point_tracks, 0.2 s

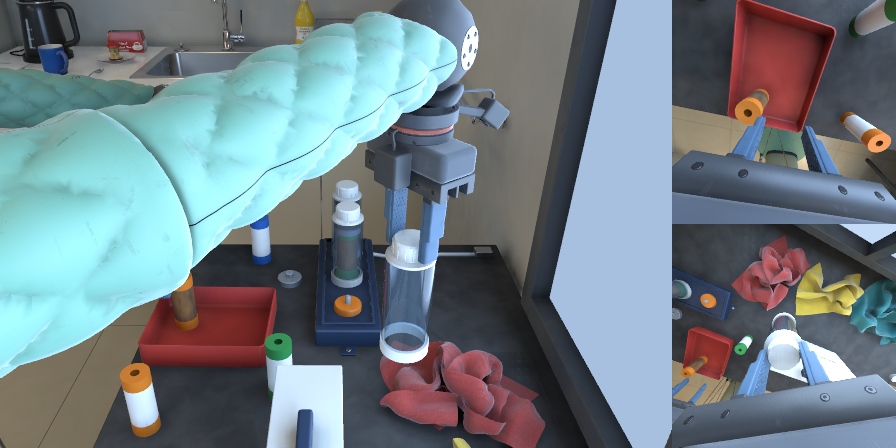R 82 18 615, 0 88 48, 60 39 -70, 41. L -260 85 881, 0 88 48, 0 48 -88, 52. Camera 1416, 0 -88 -48
0: (418.8, 134.5, 0.557)
1: (391.8, 228.8, 0.636)
2: (430.4, 251.8, 0.594)
10: (155.6, 208.8, 0.823)
11: (161.0, 291.1, 0.850)
12: (173.0, 265.0, 0.912)

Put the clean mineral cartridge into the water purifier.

0: (419.3, 134.7, 0.557)
1: (395.2, 230.7, 0.633)
2: (427.6, 250.1, 0.597)
10: (144.2, 227.5, 0.776)
11: (150.3, 314.1, 0.802)
12: (163.7, 284.9, 0.865)
